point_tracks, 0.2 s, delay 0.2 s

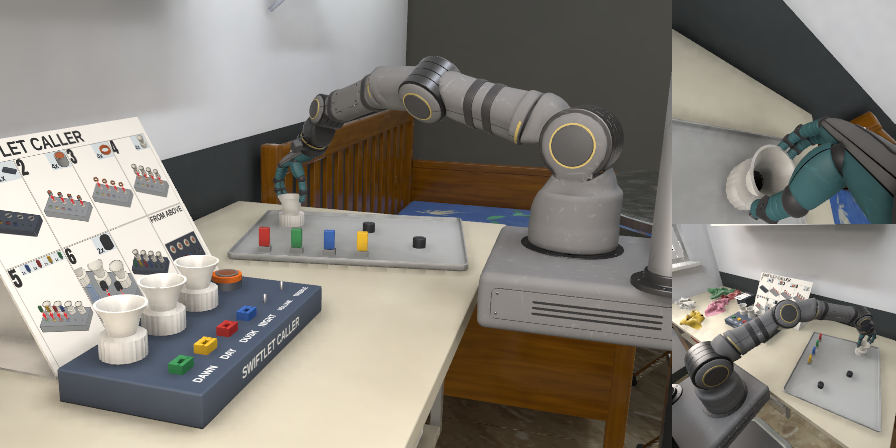R -97 -62 1587, -1 97 24, -67 -19 72, 55, tips 13 3 104, 20 71 105, 5 69 105. Base. Camera 395, 1 -97 -24
0: (290.1, 139.2, 1.558)
1: (301.1, 197.3, 1.561)
2: (279.6, 191.8, 1.614)
3: (0.013, 0.003, 0.104)
4: (0.020, 0.071, 0.105)
5: (0.005, 0.069, 0.105)
base: (0.000, 0.000, 0.000)

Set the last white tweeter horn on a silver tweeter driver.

0: (287.5, 123.2, 1.520)
1: (297.6, 182.0, 1.531)
2: (277.8, 178.5, 1.566)
3: (0.014, 0.015, 0.104)
4: (0.020, 0.064, 0.105)
5: (0.005, 0.065, 0.104)
